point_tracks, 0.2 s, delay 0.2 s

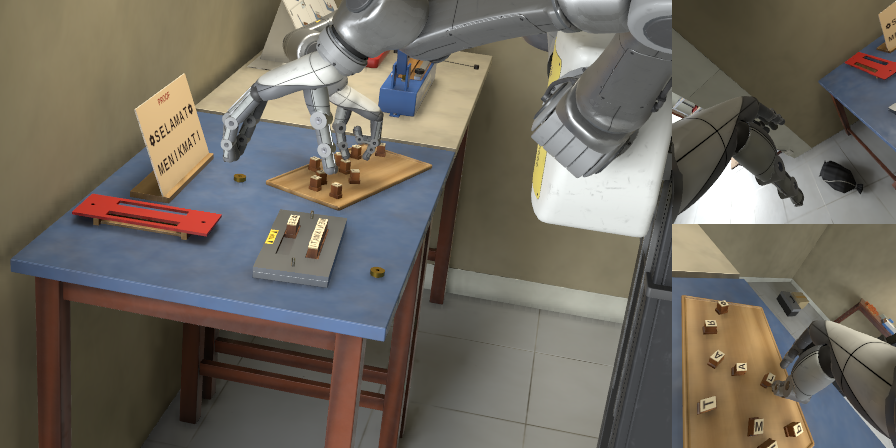R 40 -141 2208, -9 91 40, 98 2 18, 12, tips 15 31 134, 16 71 136, 7 47 80, -11 44 71. L -65 -86 1398, -8 91 40, 98 16 -16, 104, tips 9 10 133, 25 -112 135, 6 -113 135, -11 -113 131. Base. Camera 815, 9 -91 -40
0: (361.2, 93.2, 2.161)
1: (347.3, 151.4, 2.206)
2: (363.2, 151.9, 2.211)
3: (0.015, 0.031, 0.134)
4: (0.016, 0.071, 0.136)
5: (0.007, 0.047, 0.080)
6: (-0.011, 0.044, 0.071)
10: (289.6, 60.5, 1.350)
11: (331.3, 161.3, 1.388)
12: (235.4, 146.6, 1.408)
13: (0.009, 0.010, 0.133)
14: (0.025, -0.112, 0.135)
15: (0.006, -0.113, 0.135)
16: (-0.011, -0.113, 0.131)
base: (0.000, 0.000, 0.000)

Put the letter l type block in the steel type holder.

0: (360.7, 109.9, 2.177)
1: (347.0, 167.3, 2.222)
2: (362.7, 167.7, 2.228)
4: (0.016, 0.070, 0.136)
6: (-0.011, 0.044, 0.070)
10: (289.7, 60.4, 1.350)
11: (331.4, 161.2, 1.389)
12: (235.5, 146.5, 1.408)
